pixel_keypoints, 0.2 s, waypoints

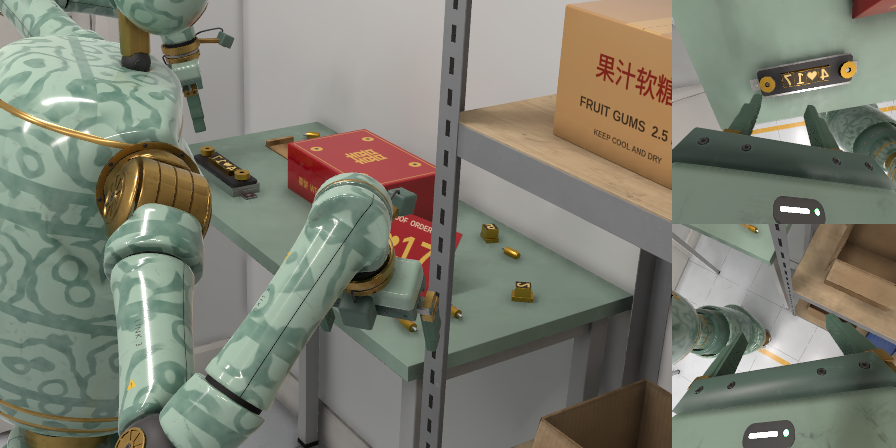R 47 115 1230, 16 57 81, 94 15 -29, 110. L -257 -196 2095, 17 89 43, 16 40 -90, 60. Base. Camera 1581, 2 -91 -40

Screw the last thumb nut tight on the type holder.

R527569499486639500599671500 L345253493369351498354332495 B500500500
